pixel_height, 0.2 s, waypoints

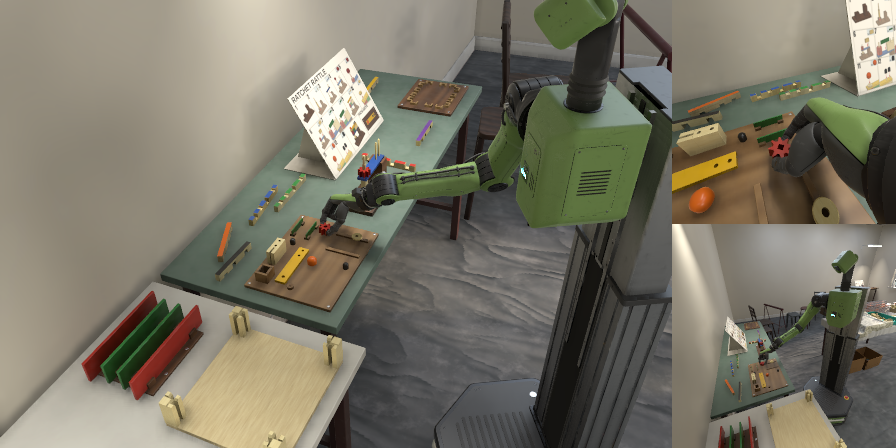R -77 1098 1414, -54 80 -28, -47 -1 88, 14, tips 15 26 124, 16 64 125, 7 44 66, -10 41 58. Base. Camera 1131, -3 61 79, 100 5 0

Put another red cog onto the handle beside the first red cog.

R325220055502501501486t501509498i501492498m500500498r500501499 B500500500
